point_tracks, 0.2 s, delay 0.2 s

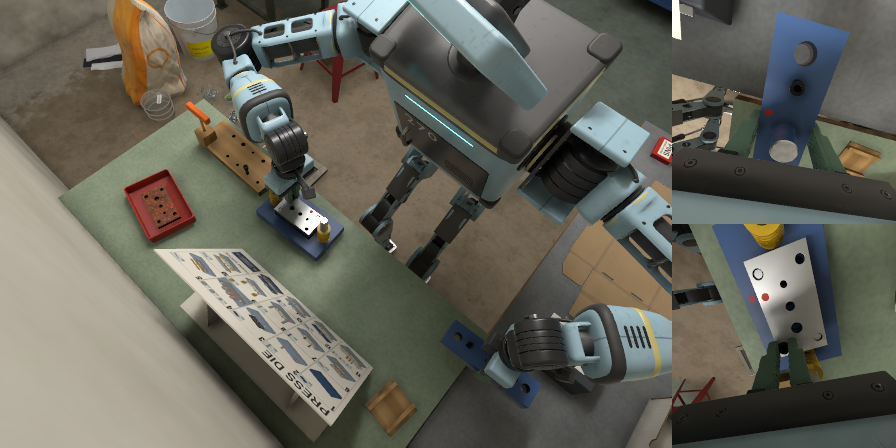R -108 -70 1000, -4 44 90, -69 64 -34, 12. L 313 283 827, -5 45 89, -63 68 -38, 56. Base. Camera 938, 4 -44 -89
0: (288.0, 167.2, 0.892)
1: (295.8, 190.5, 1.005)
2: (286.4, 198.5, 0.994)
10: (514.5, 352.2, 0.720)
11: (478.9, 377.1, 0.813)
12: (497.2, 347.1, 0.842)
base: (0.000, 0.000, 0.000)

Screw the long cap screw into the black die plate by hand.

0: (287.3, 166.4, 0.892)
1: (297.3, 188.0, 1.007)
2: (283.5, 199.7, 0.991)
10: (516.3, 350.4, 0.713)
11: (481.5, 373.8, 0.807)
12: (497.4, 347.6, 0.832)
